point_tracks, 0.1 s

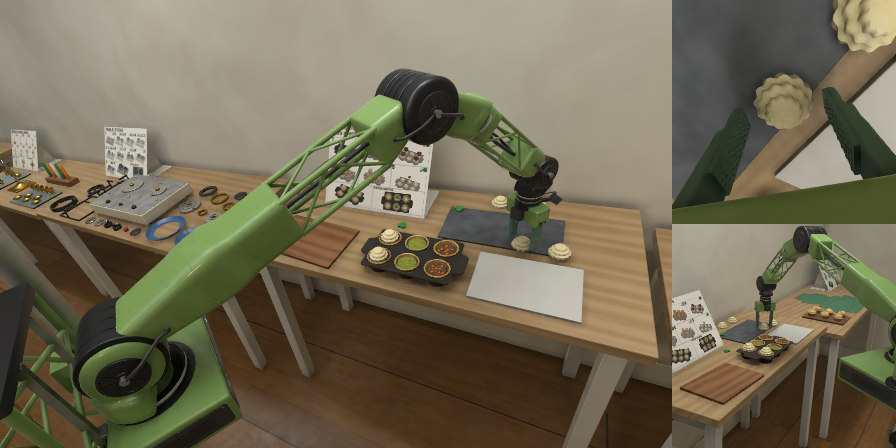R 563 46 1122, 18 80 58, 36 49 -79, 70. Base. Camera 822, -18 -79 -58
0: (526.6, 205.6, 1.052)
1: (510.8, 230.8, 1.157)
2: (533.5, 246.6, 1.086)
base: (0.000, 0.000, 0.000)

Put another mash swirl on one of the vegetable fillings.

0: (526.0, 209.3, 1.060)
1: (510.4, 234.0, 1.165)
2: (533.0, 249.9, 1.093)
